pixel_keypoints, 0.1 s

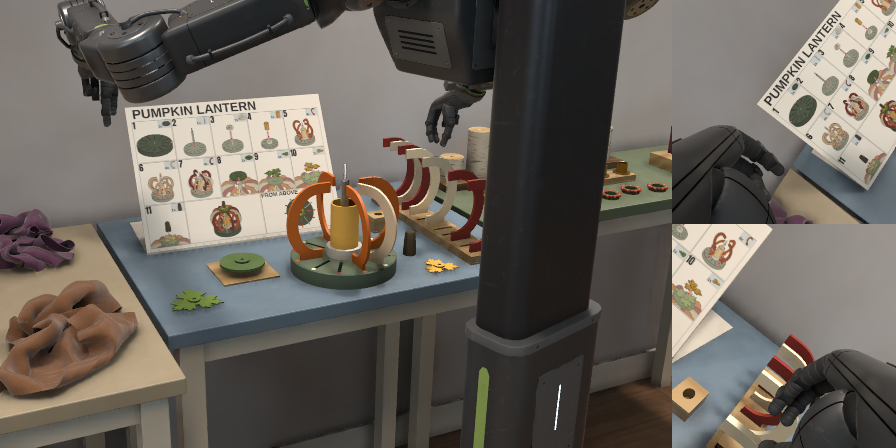R 213 -175 1824, -14 95 29, -47 -32 82, 19, tips 13 24 104, 20 55 105, 6 55 105, -8 33 55, -18 32 50. L -393 -191 1537, -1 94 35, 10 35 -93, 45, tips 13 0 104, 13 -79 105, 6 -37 62, -8 -34 55, -18 -32 50. Base. Camera 1472, 1 -94 -35

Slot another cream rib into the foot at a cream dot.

R612295506607383507598377504t500500500i500500500m500500500r500500500l500500499 L269232500272343498277329502t500500500i500500500m500500500r500500500l500500499
